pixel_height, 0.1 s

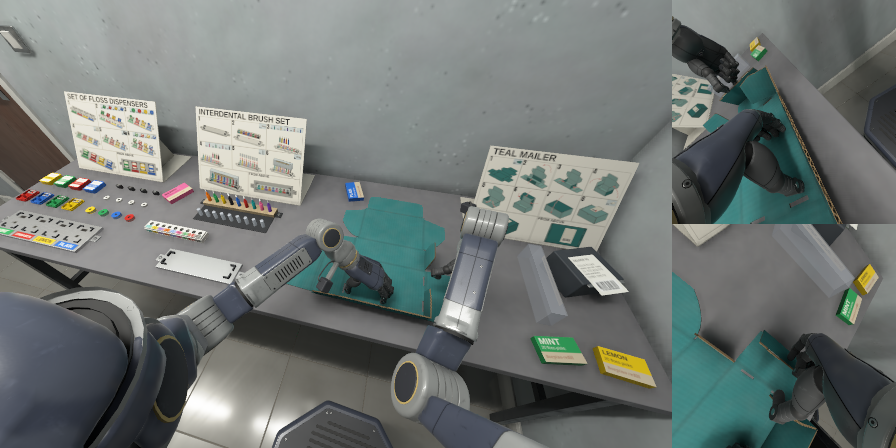R 282 593 330, -46 88 8, 87 47 -15, 33, tips 15 15 108, 15 82 110, 6 44 74, -10 40 66, -22 39 59. L 82 646 324, 1 100 1, -97 0 25, 80, tips 15 2 124, 21 -94 125, 5 -93 124, -12 -95 122, -28 -96 107. Base. Camera 662, 0 74 67, 100 0 0

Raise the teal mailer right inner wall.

R443282068500500501501t499500500i500499499m500500500r500500500l501500500 L364296001499500501498t501498500i500501500m500500501r500500500l500500500 B500500500
